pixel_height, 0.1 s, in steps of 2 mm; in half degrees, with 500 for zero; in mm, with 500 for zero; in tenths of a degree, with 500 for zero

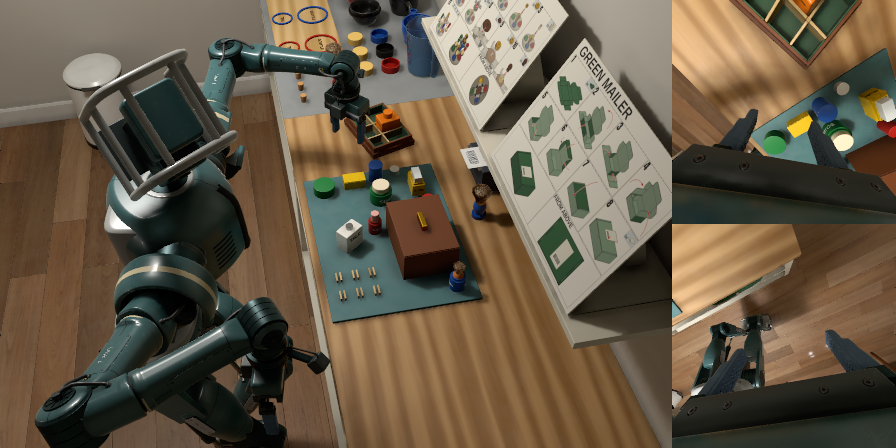R -144 1123 665, 0 100 0, -4 0 -100, 110. L -15 1263 1517, 1 100 1, 79 0 -61, 71. Base. Camera 2242, -3 73 69, 100 4 0

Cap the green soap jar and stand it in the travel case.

R275395560 L333151480500506501500 B500500500
